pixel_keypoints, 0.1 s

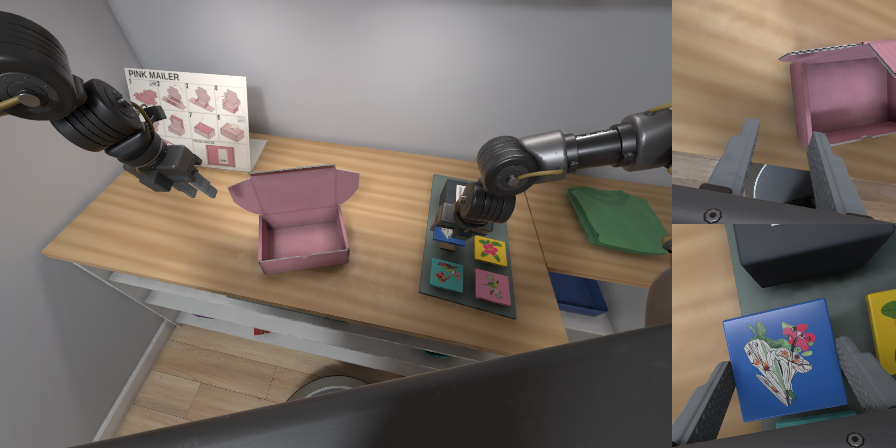R 302 15 694, 9 27 96, 96 21 -15, 79. L -281 -68 546, 21 38 90, 97 4 -25, 39. Head -10 53. Camera 645, 0 -60 -80

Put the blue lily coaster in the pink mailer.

R605472458571492461608498471 L315397500376450500353450500
